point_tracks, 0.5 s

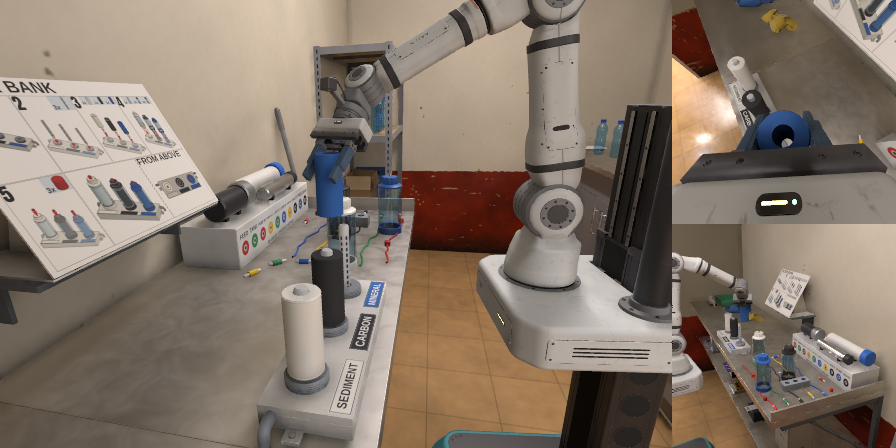R -27 -94 732, -40 86 -32, -80 -16 57, 53. Base. Camera 413, -3 -95 -30
0: (345.1, 124.4, 0.771)
1: (336.2, 175.0, 0.711)
2: (305.8, 171.8, 0.753)
base: (0.000, 0.000, 0.000)

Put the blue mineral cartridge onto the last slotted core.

0: (357.8, 126.2, 0.751)
1: (347.9, 178.1, 0.693)
2: (320.1, 175.3, 0.729)
